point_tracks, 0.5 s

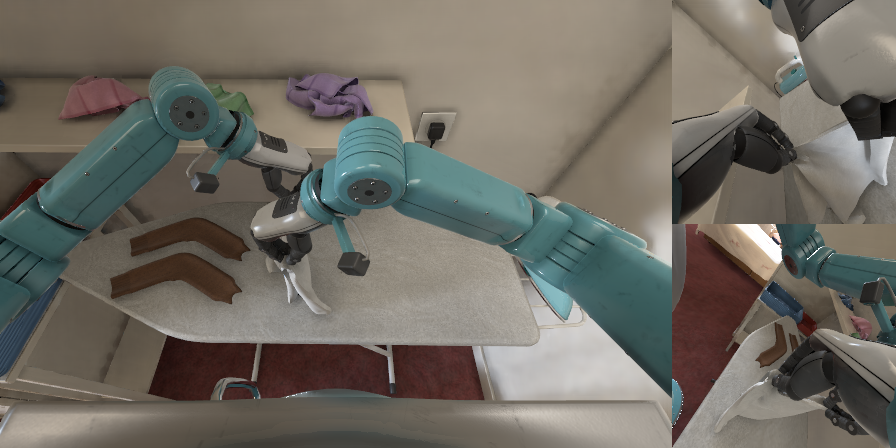R -72 51 453, 0 58 81, -98 -16 12, 0, tips 17 43 122, 16 57 125, 5 40 122. L -75 -44 521, 0 58 82, -95 26 -19, 0, tips 19 -45 122, 21 -58 124, 4 -46 124. Base. Head 0 54. Camera 1526, 0 -58 -81
0: (274.1, 206.9, 0.355)
1: (293.8, 257.8, 0.451)
2: (281.1, 255.5, 0.454)
3: (0.017, 0.043, 0.122)
4: (0.016, 0.057, 0.125)
5: (0.005, 0.040, 0.122)
10: (282.3, 142.7, 0.423)
11: (286.3, 199.1, 0.519)
12: (297.5, 196.3, 0.523)
13: (0.019, -0.045, 0.122)
14: (0.021, -0.058, 0.124)
15: (0.004, -0.046, 0.124)
base: (0.000, 0.000, 0.000)
head: (-0.001, 0.950)

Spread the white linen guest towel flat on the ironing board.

0: (308.2, 227.4, 0.389)
1: (319.8, 270.8, 0.485)
2: (307.9, 268.6, 0.488)
3: (0.019, 0.065, 0.110)
4: (0.020, 0.039, 0.117)
5: (0.005, 0.036, 0.120)
10: (312.8, 164.9, 0.457)
11: (311.5, 214.1, 0.553)
12: (321.9, 211.4, 0.556)
13: (0.019, -0.068, 0.110)
14: (0.020, -0.044, 0.117)
15: (0.005, -0.039, 0.120)
